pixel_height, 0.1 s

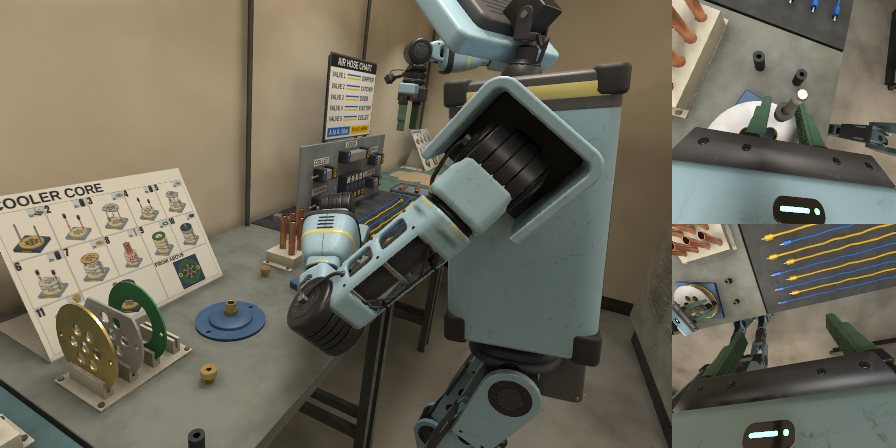R 225 88 1239, 0 100 0, 46 0 89, 110. L 78 404 963, 25 75 61, 93 0 -38, 34. Base. Camera 493, 3 32 95, 100 -9 0

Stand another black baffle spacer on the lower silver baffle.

L351251090 B500500500
